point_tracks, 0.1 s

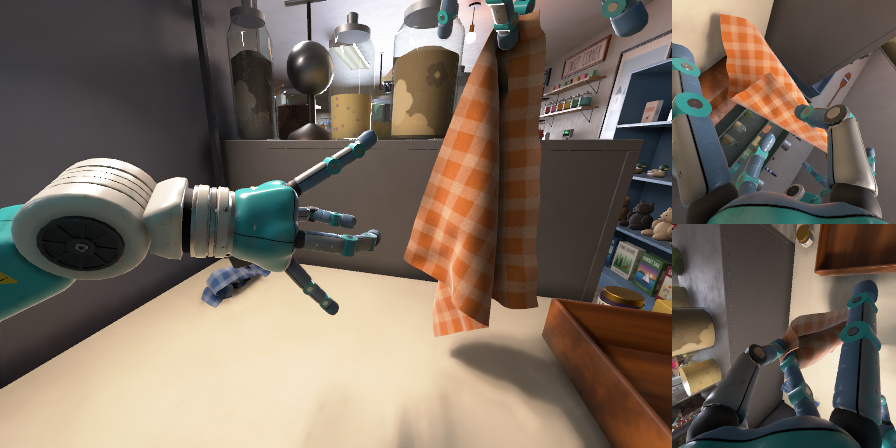R 163 -182 247, 39 58 72, -76 64 -12, 0, tips 0 -6 125, 85 0 118, 0 3 126, -76 0 122. L 23 5 285, 90 5 43, -39 -31 86, 34, tips 0 24 123, 96 0 109, 0 -24 123, -92 0 112. Base. Head 17 17. Camera 315, 0 -96 -29
0: (527.4, -191.7, 0.161)
1: (517.6, 21.7, 0.248)
2: (503.0, 33.7, 0.246)
3: (0.000, -0.006, 0.125)
4: (0.085, 0.000, 0.118)
5: (0.000, 0.003, 0.126)
6: (-0.076, 0.000, 0.122)
10: (237.6, 222.2, 0.233)
11: (345.3, 220.3, 0.308)
12: (369.0, 237.1, 0.261)
13: (0.000, 0.024, 0.123)
14: (0.096, 0.000, 0.109)
15: (0.000, -0.024, 0.123)
16: (-0.092, 0.000, 0.112)
base: (0.000, 0.000, 0.000)
head: (0.302, 0.299)

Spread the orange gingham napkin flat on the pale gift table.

0: (526.5, -190.0, 0.161)
1: (517.1, 22.3, 0.248)
2: (502.5, 34.3, 0.246)
3: (0.000, 0.013, 0.113)
5: (0.000, -0.024, 0.111)
10: (245.5, 225.0, 0.255)
11: (349.7, 221.6, 0.321)
12: (368.8, 240.1, 0.273)
14: (0.097, 0.000, 0.108)
16: (-0.096, 0.000, 0.108)
head: (0.301, 0.300)
